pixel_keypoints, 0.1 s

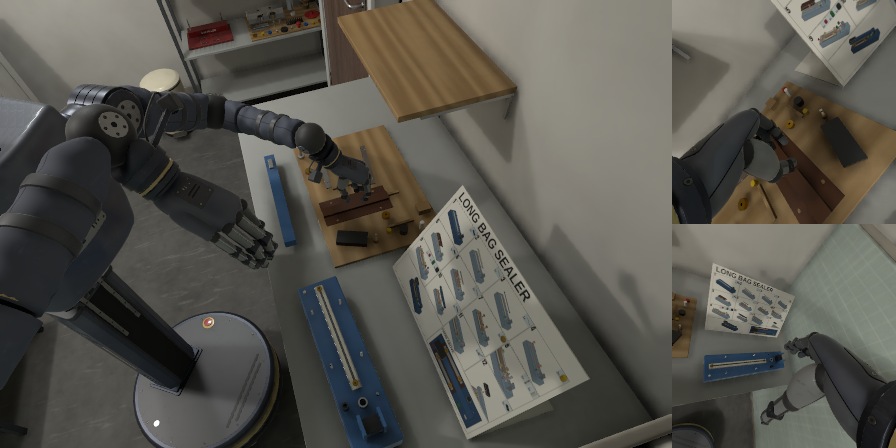R -153 22 614, 8 59 80, 95 20 -24, 96, tips 15 -12 123, 21 106 124, 4 106 125, -13 107 122, -28 104 102. L 52 -68 1098, 5 62 78, -100 -2 8, 13, tips 15 -27 124, 15 -67 125, 6 -44 75, -10 -40 66, -22 -39 60. Camera 931, -8 -59 -80

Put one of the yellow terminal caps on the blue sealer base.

R373441500365509500433532500 L519395534512442533527443531t500500500i500499500m500500500r500500500l501500500
